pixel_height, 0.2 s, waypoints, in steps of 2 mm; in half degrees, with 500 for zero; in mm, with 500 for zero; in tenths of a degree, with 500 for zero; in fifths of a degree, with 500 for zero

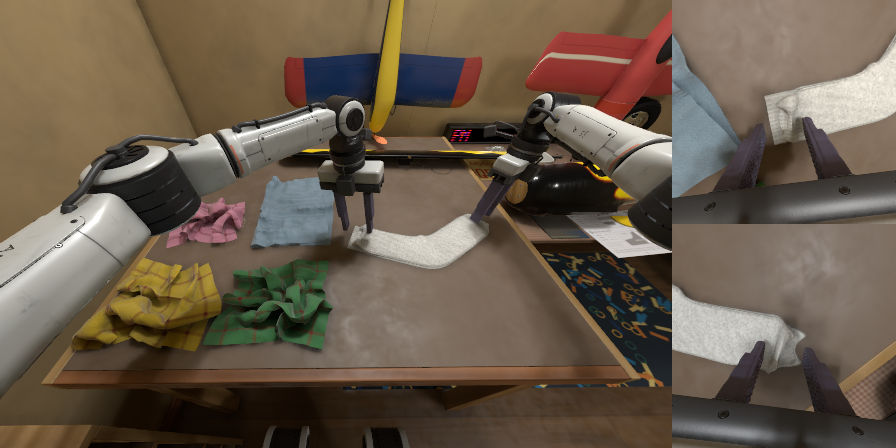R 397 411 450, -11 99 -8, 81 14 57, 51. L 54 398 392, 16 98 -5, 93 -17 -33, 50. Base. Head 0 45. Camera 1228, 0 71 71, 100 0 0

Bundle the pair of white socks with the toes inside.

R481212410500502499503 L326218447500499501500 B500500500 E501500
